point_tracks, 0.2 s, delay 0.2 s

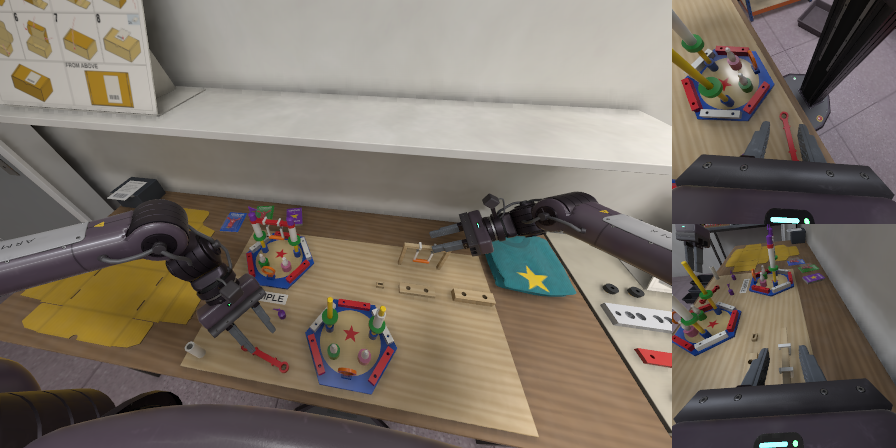R 276 48 620, -83 27 49, 16 -72 68, 42. L -157 231 462, 44 84 33, -66 55 -51, 40. Base. Camera 619, 0 -69 -73
0: (485.0, 228.9, 0.561)
1: (436.5, 249.1, 0.599)
2: (433.4, 231.9, 0.641)
10: (224.0, 292.5, 0.422)
11: (246.5, 347.1, 0.447)
12: (270.6, 323.9, 0.477)
base: (0.000, 0.000, 0.000)

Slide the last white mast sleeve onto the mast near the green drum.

0: (485.1, 228.9, 0.561)
1: (436.6, 249.2, 0.599)
2: (433.4, 232.0, 0.641)
10: (178.7, 299.9, 0.424)
11: (200.9, 352.0, 0.457)
12: (228.1, 329.8, 0.486)
